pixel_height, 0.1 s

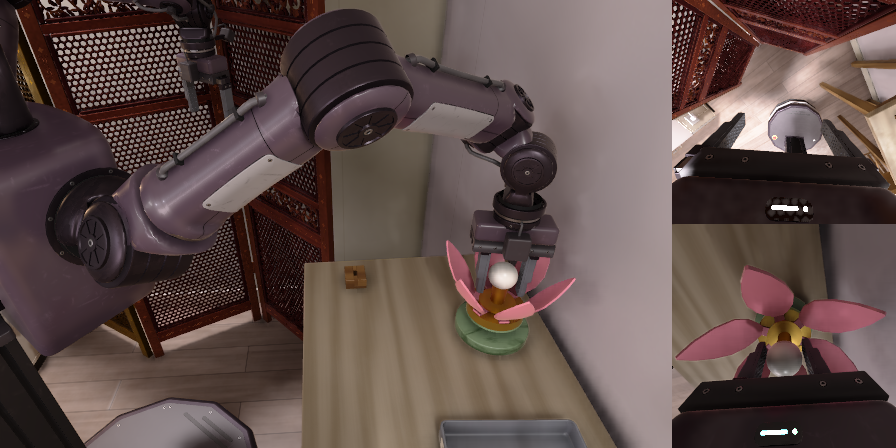R 246 478 514, -2 100 -7, 99 1 -16, 50. L -289 341 952, 0 100 0, 80 0 -60, 110. Base. Camera 577, -2 57 82, 100 3 0

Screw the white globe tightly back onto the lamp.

R500284099500446499499 L210110237500500500500 B500500500
